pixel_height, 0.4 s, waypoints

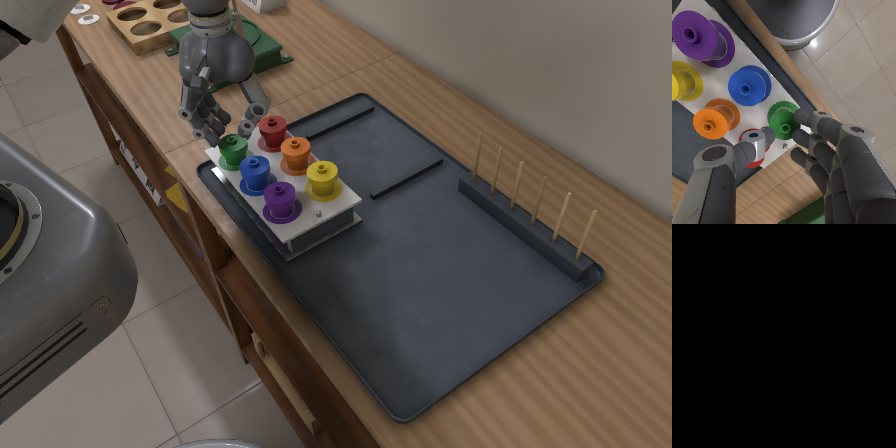R -212 559 766, -4 100 0, -98 -4 18, 23, tips 0 -24 176, 30 21 178, 0 22 179, -30 21 178. Camera 690, -4 73 68, 100 6 0

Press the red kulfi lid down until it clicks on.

R262107136500500500499t500500500i500500500m500499499r500500500
